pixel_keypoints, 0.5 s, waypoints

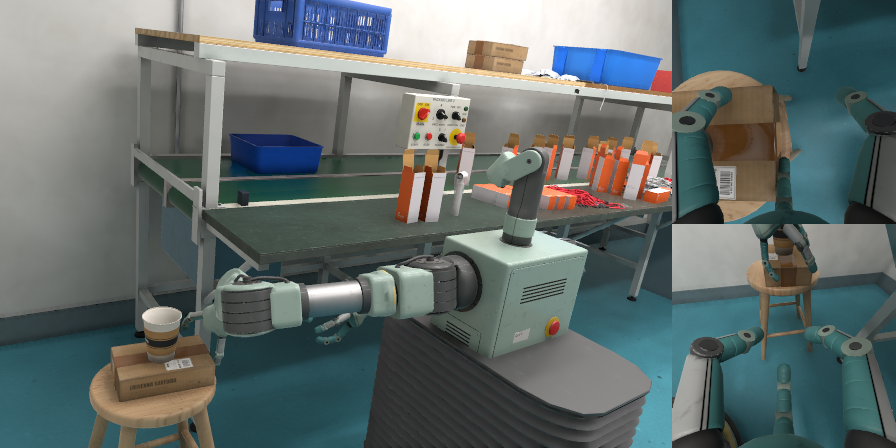R -51 284 1496, -88 40 -27, -22 16 96, 53, tips 0 -35 147, 30 17 147, -30 17 147. L -320 293 1411, -40 61 68, 64 -34 69, 126, tips 0 71 147, 62 -36 147, -61 -35 147. Camera 1256, 12 -95 -29

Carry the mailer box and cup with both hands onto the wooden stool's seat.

R518625500483655503478654497t500499500i500500500m500500500 L394635499403650497360690501t500500500i500500500m501499500
